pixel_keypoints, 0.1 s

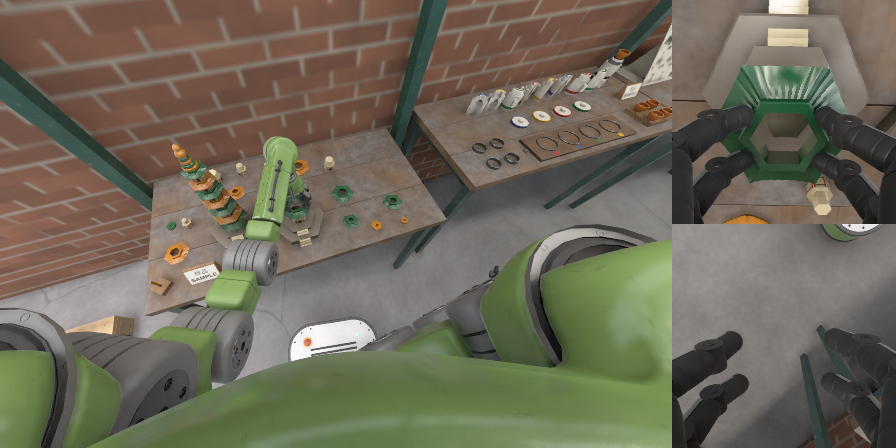R 477 183 624, 0 49 87, -89 -40 22, 57, tips 18 -37 146, 18 36 147, -18 36 146, -18 -36 147. L -152 -75 835, 0 48 88, -95 28 -15, 42, tips 19 29 146, 18 -29 146, -18 -30 146, -18 30 146. Base. Camera 827, 0 -49 -87

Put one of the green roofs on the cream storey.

R703579500686607498653586501i500500500m500501500r500499500 L453439505453472506465467503t500481494i502529490m502529490r502472490 B500500500
